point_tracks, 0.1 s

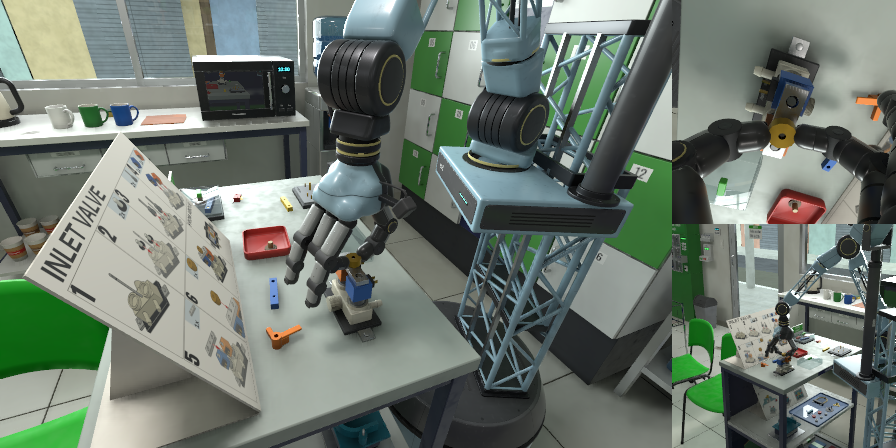R 26 62 541, -2 86 50, -81 28 -51, 19, tips 0 -24 158, 30 94 177, 0 18 160, -30 95 176. Camera 427, 2 -86 -50
0: (354.7, 194.3, 0.481)
1: (360.4, 257.1, 0.551)
2: (341.6, 265.2, 0.531)
3: (0.000, -0.024, 0.158)
4: (0.030, 0.094, 0.177)
5: (0.000, 0.018, 0.160)
6: (-0.030, 0.095, 0.176)

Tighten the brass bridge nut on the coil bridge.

0: (354.9, 194.8, 0.480)
1: (358.3, 260.3, 0.543)
2: (343.9, 262.1, 0.538)
3: (0.000, -0.018, 0.155)
5: (0.000, 0.010, 0.156)
